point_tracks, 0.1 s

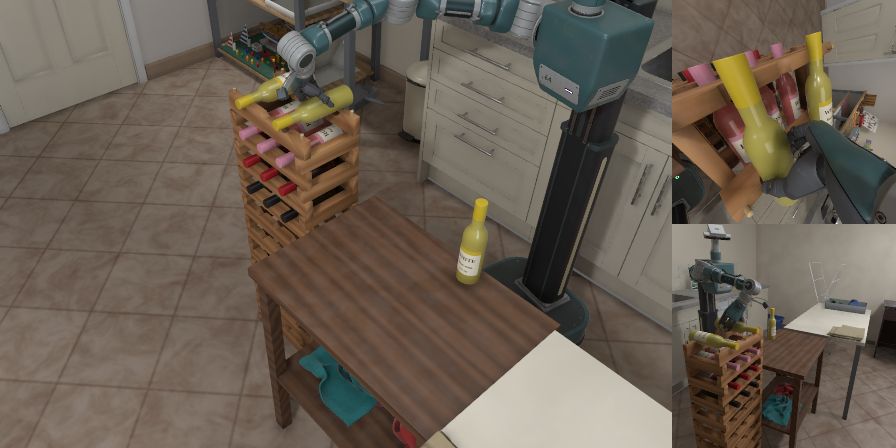R -38 -330 1667, 66 41 63, -64 -14 76, 51, tips 22 14 127, 25 82 127, 3 79 127, -15 67 119, -29 93 108. Base. Camera 1146, -1 -74 -67
0: (289.4, 75.1, 1.592)
1: (329.3, 99.8, 1.641)
2: (312.8, 100.1, 1.694)
3: (0.022, 0.014, 0.127)
4: (0.025, 0.082, 0.127)
5: (0.003, 0.079, 0.127)
6: (-0.015, 0.067, 0.119)
7: (-0.029, 0.093, 0.108)
base: (0.000, 0.000, 0.000)

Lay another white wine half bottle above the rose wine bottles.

0: (289.7, 79.0, 1.598)
1: (327.7, 103.4, 1.653)
2: (314.7, 103.6, 1.696)
3: (0.017, 0.050, 0.120)
4: (0.024, 0.067, 0.125)
5: (0.003, 0.069, 0.124)
6: (-0.013, 0.057, 0.116)
7: (-0.028, 0.093, 0.108)
